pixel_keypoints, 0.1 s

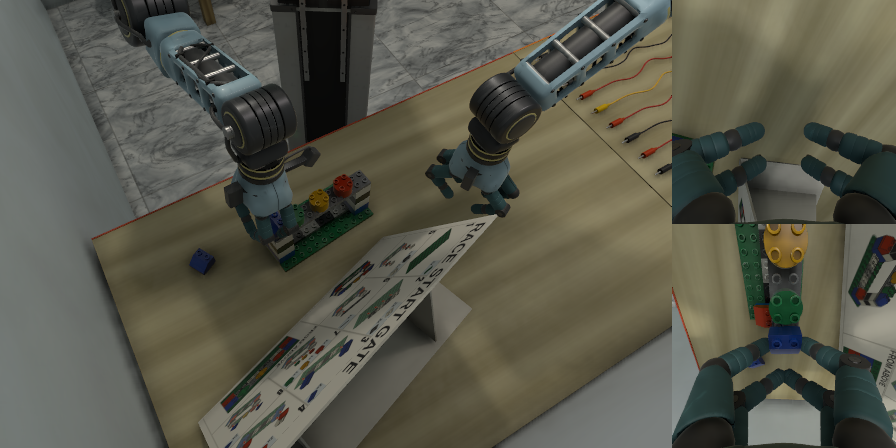R -110 4 762, -10 57 82, 59 69 -41, 25, tips 18 -19 130, 19 22 131, -19 5 125, -19 -5 126. L 215 -42 834, 0 48 88, 82 50 -27, 33, tips 19 25 109, 19 -24 109, -19 -25 109, -19 24 109. Base. Camera 792, 0 -48 -88

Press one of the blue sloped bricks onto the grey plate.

R425427501422492497433512505t500525489i500461478m500480487r500520487 L646397500640471501614450499t500500500i500500500m500499500r500501500 B500500500
